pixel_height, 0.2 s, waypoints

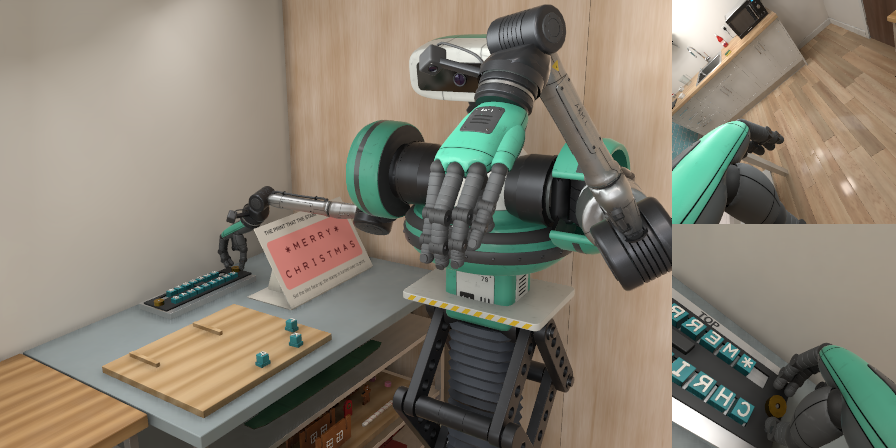R -302 679 1867, 0 100 0, -81 0 58, 31, tips 15 24 124, 24 69 125, 6 70 125, -9 40 66, -21 39 60. L 121 233 701, 0 100 0, 61 0 79, 96, tips 15 12 123, 21 -106 124, 4 -106 125, -13 -107 122, -28 -104 102. Base. Camera 728, -1 29 96, 100 3 0

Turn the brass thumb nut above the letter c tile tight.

R234265040500500500499t500500500i500500500m500500500l500500500 L461235494 B500500500
